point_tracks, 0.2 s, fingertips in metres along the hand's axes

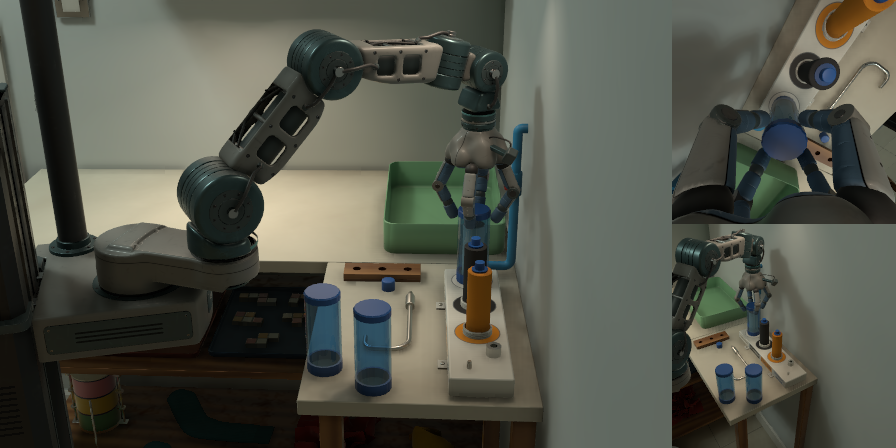R 250 -23 1635, 2 92 40, -94 -11 31, 58, tips 0 -38 158, 39 0 158, 0 38 158, -39 0 158. Base. Camera 812, -3 -92 -40
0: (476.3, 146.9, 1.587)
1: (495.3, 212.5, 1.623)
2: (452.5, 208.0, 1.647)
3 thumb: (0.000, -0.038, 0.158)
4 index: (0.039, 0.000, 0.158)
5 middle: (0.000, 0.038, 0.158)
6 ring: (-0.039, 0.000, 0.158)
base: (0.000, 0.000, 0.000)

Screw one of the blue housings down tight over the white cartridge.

0: (476.3, 147.0, 1.586)
1: (489.4, 213.0, 1.622)
2: (458.4, 207.7, 1.647)
3 thumb: (0.000, -0.035, 0.157)
4 index: (0.034, 0.000, 0.157)
5 middle: (0.000, 0.033, 0.156)
6 ring: (-0.034, 0.000, 0.157)
